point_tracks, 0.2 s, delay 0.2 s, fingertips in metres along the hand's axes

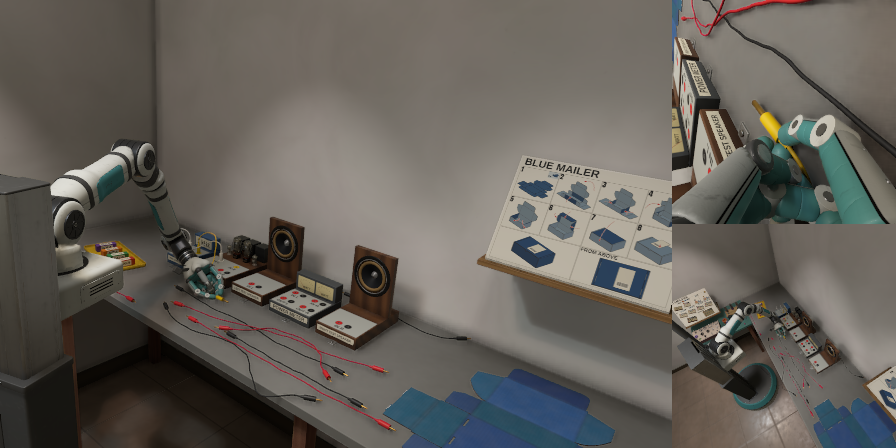R -405 239 1705, 63 73 -25, -11 41 91, 22, tips 0 23 110, 8 -5 144, -16 -18 82, -7 6 144, -16 -5 147. Base. Camera 787, 9 -95 -30
0: (194.3, 267.1, 1.735)
1: (213.7, 292.4, 1.686)
2: (214.9, 295.9, 1.724)
3 thumb: (0.000, 0.023, 0.110)
4 index: (0.008, -0.005, 0.144)
5 middle: (-0.016, -0.018, 0.082)
6 ring: (-0.007, 0.006, 0.144)
7 little: (-0.016, -0.005, 0.147)
base: (0.000, 0.000, 0.000)

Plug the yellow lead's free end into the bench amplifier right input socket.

0: (194.2, 267.4, 1.735)
1: (213.6, 292.8, 1.687)
2: (214.8, 296.1, 1.723)
3 thumb: (0.000, 0.028, 0.100)
4 index: (-0.004, 0.002, 0.135)
5 middle: (-0.012, -0.017, 0.093)
6 ring: (0.003, -0.003, 0.135)
7 little: (-0.015, -0.005, 0.147)
